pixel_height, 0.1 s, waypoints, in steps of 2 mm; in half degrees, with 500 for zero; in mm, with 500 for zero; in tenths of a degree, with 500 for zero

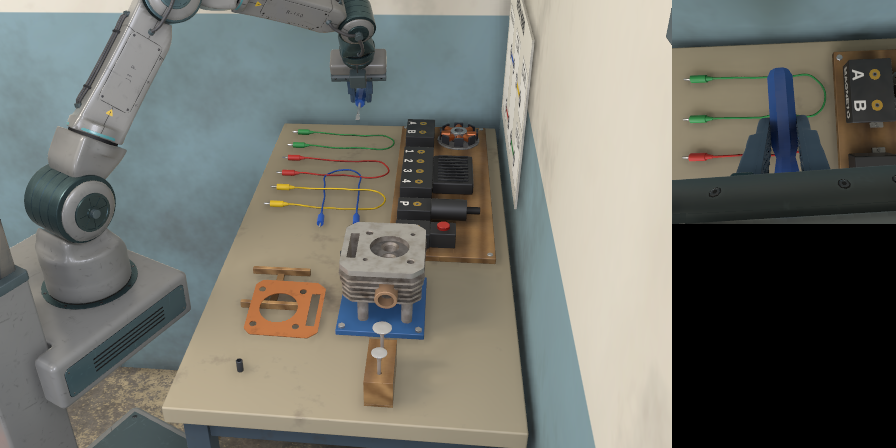R 33 641 1533, 5 88 48, 100 -1 -8, 22. Base. Camera 1619, -2 53 85, 100 3 0

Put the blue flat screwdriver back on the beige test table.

R353102468501501500478 B500500500
